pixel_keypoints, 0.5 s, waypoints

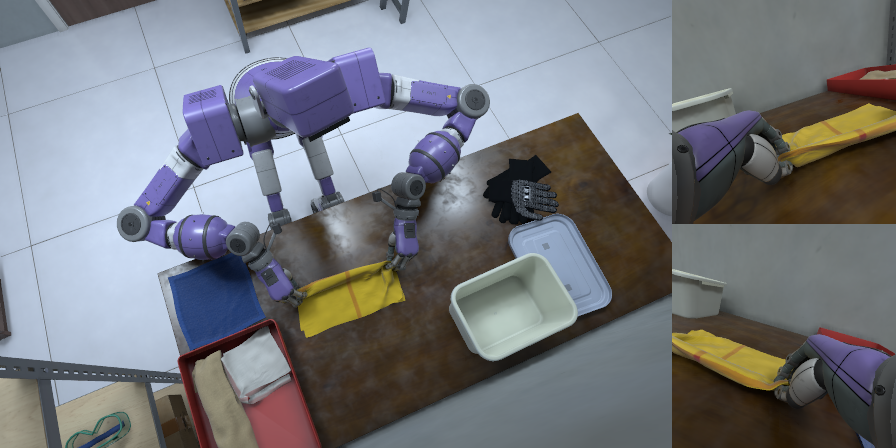R -97 188 1184, 46 42 78, 33 73 -59, 0, tips 16 41 123, 24 55 125, 6 55 124, -10 43 56. L 151 107 1215, -28 66 70, -29 -75 59, 0, tips 16 -43 122, 23 -56 125, 6 -55 124, -10 -44 56. Base. Camera 1200, 0 -35 -94

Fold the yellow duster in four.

R439579501461590507465608498t499489501i500508501m500508501r500497510 L570514501550544506554561498t499512502i500493501m500492501r500504510 B500500500
